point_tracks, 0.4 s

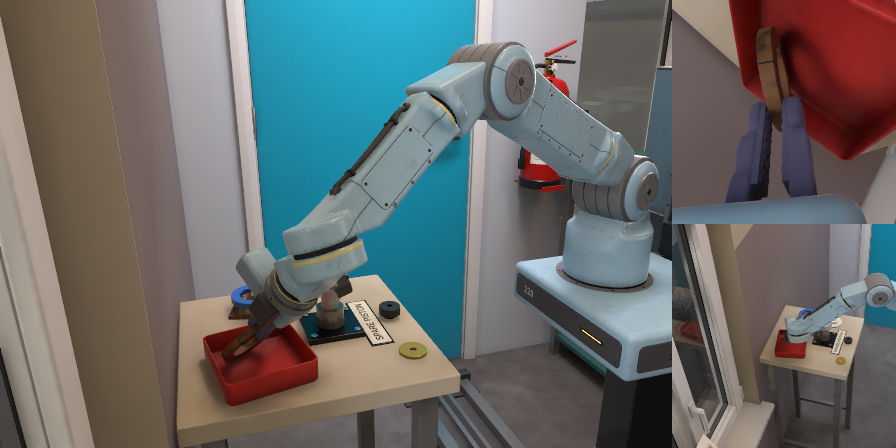R -101 143 749, -46 61 64, 60 75 -28, 9. Camera 442, -4 -95 -32
0: (297.8, 279.7, 0.671)
1: (255.5, 318.7, 0.753)
2: (267.2, 335.6, 0.745)

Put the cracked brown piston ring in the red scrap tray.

0: (297.8, 279.7, 0.671)
1: (253.3, 315.3, 0.755)
2: (269.5, 338.8, 0.743)
